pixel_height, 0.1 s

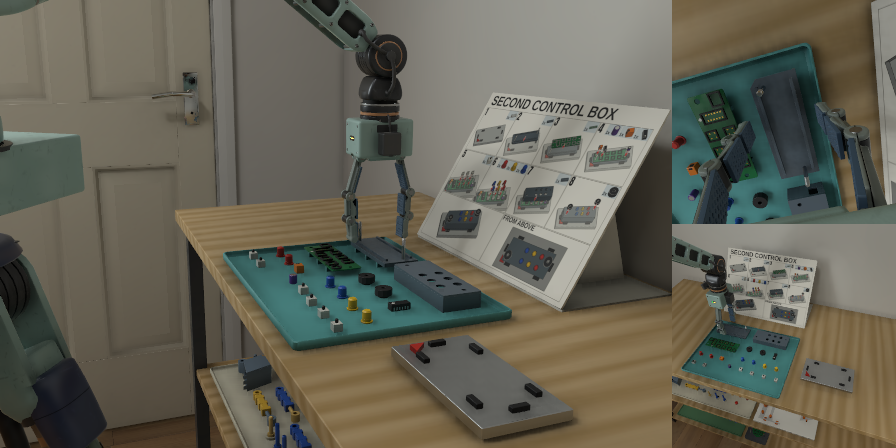R 71 286 1136, 0 100 0, 94 0 35, 78. Base. Camera 338, 0 24 97, 100 0 0

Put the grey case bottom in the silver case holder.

R376233041500500500500 B500500500
